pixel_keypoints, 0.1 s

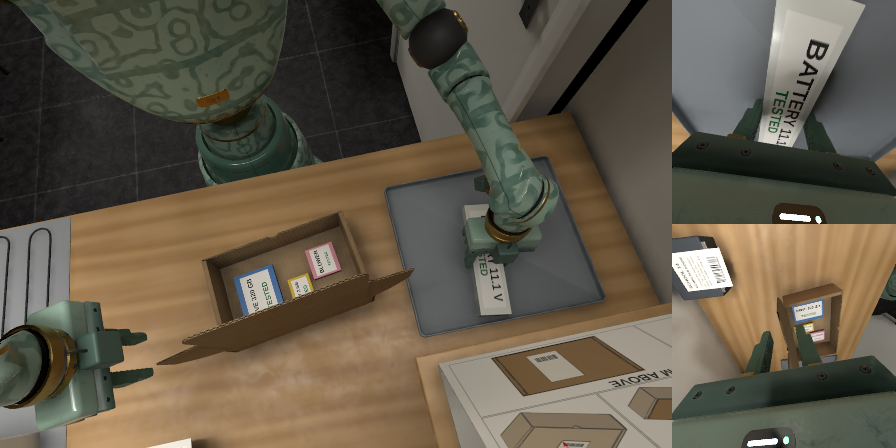R -242 161 499, 23 25 94, -33 -89 32, 33. L 280 68 765, 7 52 85, 100 -5 -4, 54. Base. Camera 1578, -6 -33 -94

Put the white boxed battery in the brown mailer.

R215706500 L672495456670545463636548462
